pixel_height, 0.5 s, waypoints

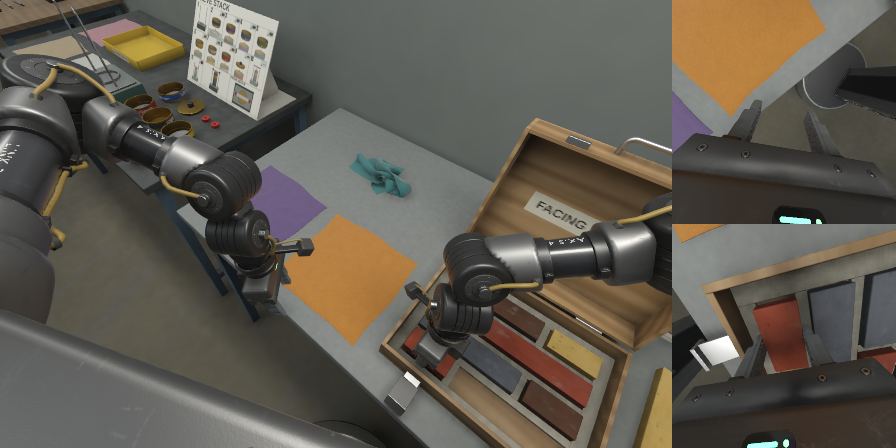R 191 667 200, 0 100 0, 67 0 74, 50. L -108 589 284, 19 98 -2, -5 -2 -100, 60. Base. Head 17 52. Camera 707, 0 78 62, 100 0 0

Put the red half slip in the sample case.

R427349038500500500490 L281294119500498500500 B500500500 E499500
